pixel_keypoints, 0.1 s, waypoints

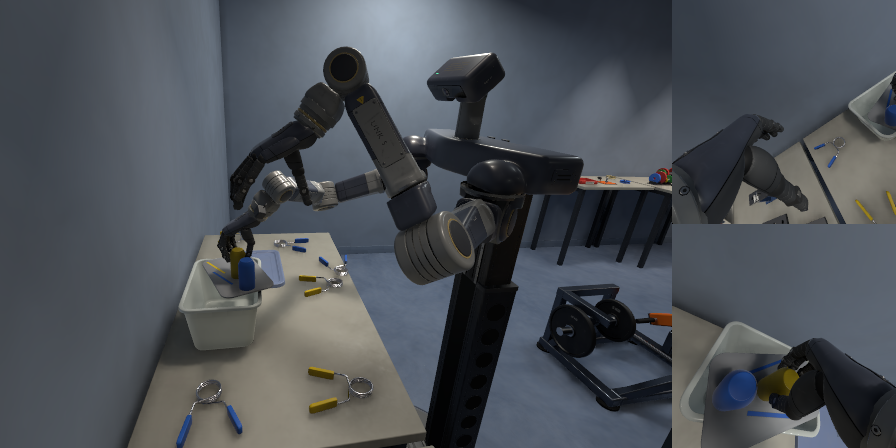R -278 94 992, -6 94 35, -100 -6 0, 35, tips 16 21 124, 22 70 126, 4 71 126, -12 63 122, -27 65 109. L -108 -43 615, -6 94 35, 98 -2 21, 96, tips 15 12 123, 21 -106 124, 4 -106 125, -13 -107 122, -28 -104 102. Base. Camera 685, 6 -94 -35

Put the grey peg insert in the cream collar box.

R387487499395549494383545505t502536487i499478493m500486495r500500500l500500500 L437357500470462500404462500 B500500500
